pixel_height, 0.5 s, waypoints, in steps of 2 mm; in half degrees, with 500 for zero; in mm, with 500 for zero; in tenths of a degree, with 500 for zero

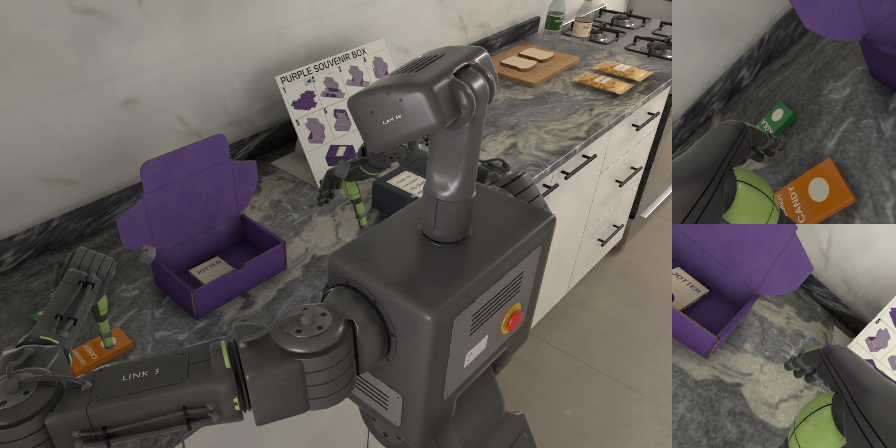R 13 713 1079, 0 100 0, -70 0 72, 96, tips 15 -12 123, 21 106 124, 4 106 125, -12 107 122, -28 104 102. L -431 784 813, -1 100 0, 67 1 -74, 94, tips 15 8 124, 21 -101 126, 4 -102 125, -13 -102 122, -28 -101 104. Base. Camera 1759, 0 57 82, 100 0 0

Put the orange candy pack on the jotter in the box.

R341210523t500500500i500500500m500500500r500500500l500500500 L095333478500500500481t500489500i500508499m500512500r500512500l500507504 B500500500
